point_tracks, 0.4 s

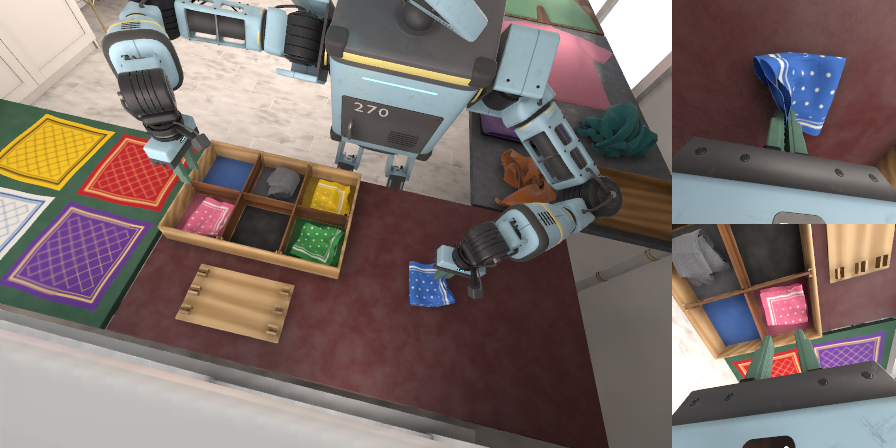R -341 -122 701, -8 51 86, -23 83 -51, 30. L 283 141 819, -17 48 86, -96 -27 -4, 3. Base. Camera 793, 9 -51 -86
0: (167.7, 130.3, 0.598)
1: (192.9, 162.4, 0.714)
2: (182.6, 178.4, 0.688)
10: (463.1, 257.8, 0.717)
11: (435.3, 273.8, 0.819)
12: (443.3, 276.0, 0.820)
base: (0.000, 0.000, 0.000)

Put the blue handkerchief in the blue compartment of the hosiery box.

0: (167.7, 130.5, 0.599)
1: (192.9, 162.6, 0.714)
2: (182.6, 178.6, 0.689)
10: (461.5, 249.3, 0.687)
11: (432.8, 267.0, 0.789)
12: (441.3, 269.4, 0.790)
